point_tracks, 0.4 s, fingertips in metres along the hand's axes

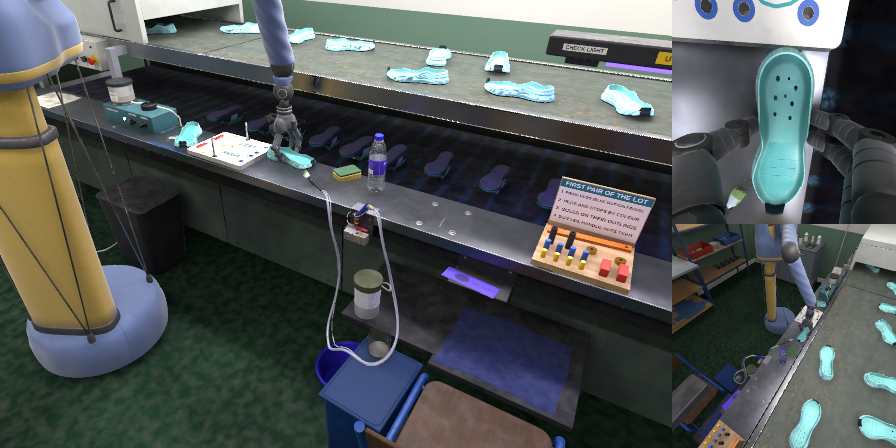R -204 -287 1858, -2 83 55, 52 -46 72, 60, tips 0 -42 174, 15 41 174, -15 41 174. Base. Camera 1562, 1 -83 -55
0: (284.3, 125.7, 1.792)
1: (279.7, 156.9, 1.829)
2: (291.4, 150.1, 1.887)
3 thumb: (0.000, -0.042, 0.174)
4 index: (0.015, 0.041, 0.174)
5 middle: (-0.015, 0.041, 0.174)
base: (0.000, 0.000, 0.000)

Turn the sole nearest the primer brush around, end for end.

0: (284.2, 125.7, 1.792)
1: (279.5, 156.9, 1.829)
2: (291.3, 150.0, 1.887)
3 thumb: (0.000, -0.043, 0.175)
4 index: (0.015, 0.042, 0.176)
5 middle: (-0.015, 0.042, 0.176)
